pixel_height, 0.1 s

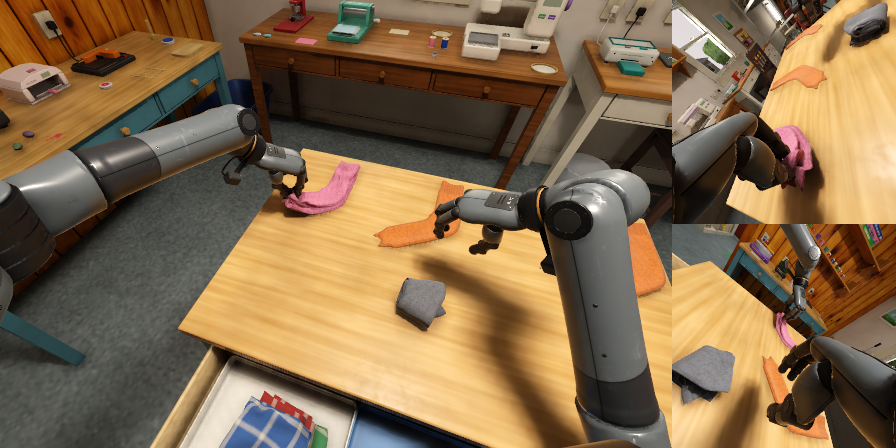R 223 444 354, -3 98 19, -80 -14 58, 45, tips 17 16 123, 26 78 124, 6 77 125, -13 40 66. L -102 504 543, 4 99 12, -97 7 -25, 0, tips 16 -35 124, 24 -52 125, 6 -51 126, -14 -43 56. Base. Head -7 49. Camera 678, 0 75 66, 100 0 0

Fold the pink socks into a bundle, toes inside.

R458238234500500500501t500500500i500500501m500500500r500500500 L292190179500500500500t504472488i499513494m500515491r500500500 B500500500
